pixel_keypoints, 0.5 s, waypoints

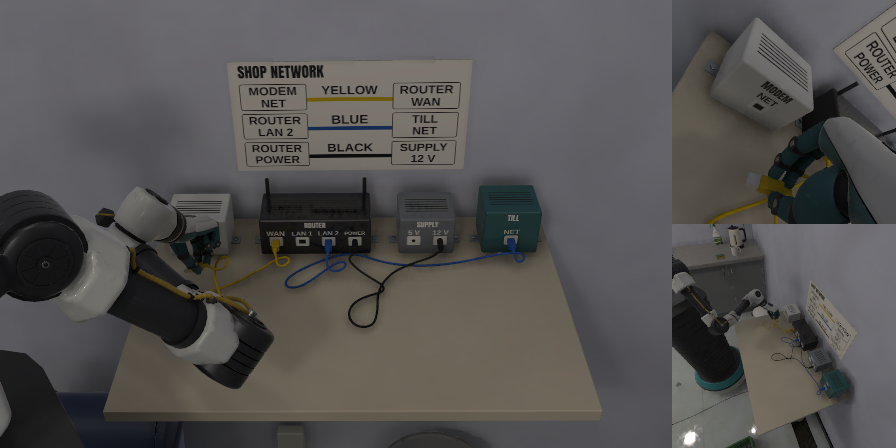R -254 74 1489, 19 79 58, 30 -61 73, 7, tips 14 36 124, 24 59 125, 6 58 124, -10 43 56, -22 42 51. Base. Camera 994, -2 -81 -59

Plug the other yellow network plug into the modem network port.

R345498489355565508363555500t503520492i498490496m500492496r500500500l501500501 B500500500
